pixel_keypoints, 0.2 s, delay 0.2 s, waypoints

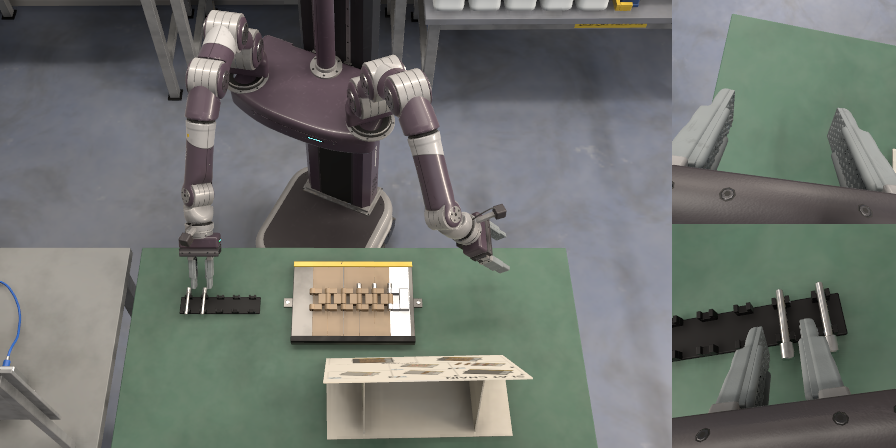R -330 145 1927, 1 98 22, -100 0 2, 27. L 384 65 1833, 69 38 62, -1 86 -51, 77. Base. Camera 1775, -2 -51 -86

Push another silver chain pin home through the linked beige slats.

R366523510377593511359592511 L632511500664567500660513500 B499500500
